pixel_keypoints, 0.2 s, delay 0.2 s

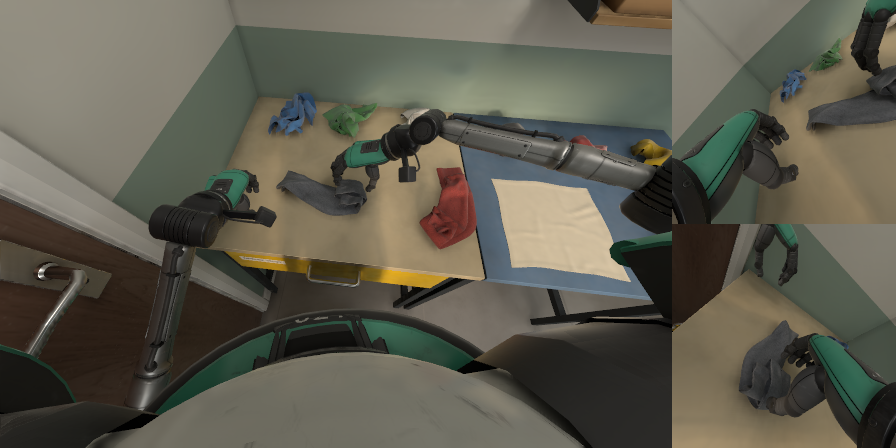R 45 -103 577, -9 45 89, -97 -26 3, 65, tips 15 7 124, 21 86 125, 4 87 125, -13 87 121, -27 89 109. L -195 -55 522, -1 22 97, 2 97 -22, 41, tips 15 -19 124, 21 -75 125, 4 -75 125, -13 -75 122, -28 -77 109. Base. Head -8 57. Camera 1321, 1 -47 -88

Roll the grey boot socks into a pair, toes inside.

R542398526540451528513441514t500502500i500500500m500500500r500500500l500499500 L393431501415484499417443502t500500500i500500500m500500500r500500500l500501500
